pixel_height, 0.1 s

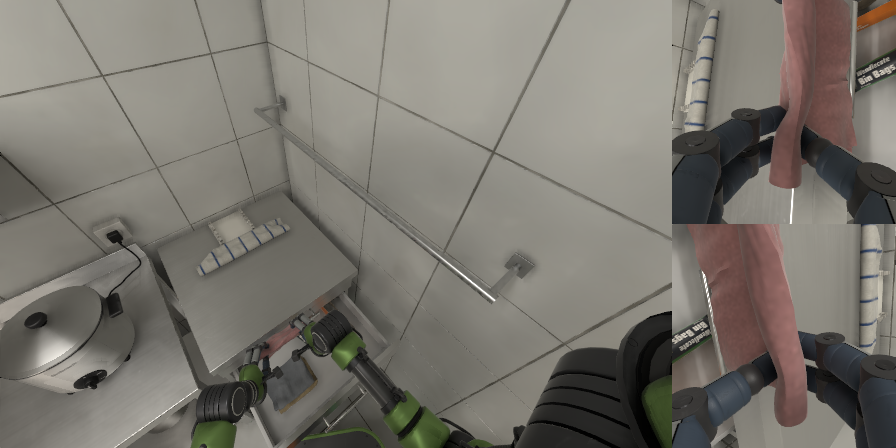R -116 834 327, -59 60 54, -37 -79 48, 0, tips 0 -7 142, 12 9 145, -12 9 145. L -210 835 255, -2 53 85, 37 79 -49, 0, tips 0 9 146, 12 -6 147, -12 -6 148. Base. Head -8 48. Camera 1195, 0 74 67, 100 0 0

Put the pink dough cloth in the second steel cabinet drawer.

R288331361495500497500t500509496i500490496m500493497 L252356361496500497500t500481490i500515493m500515493 E499500
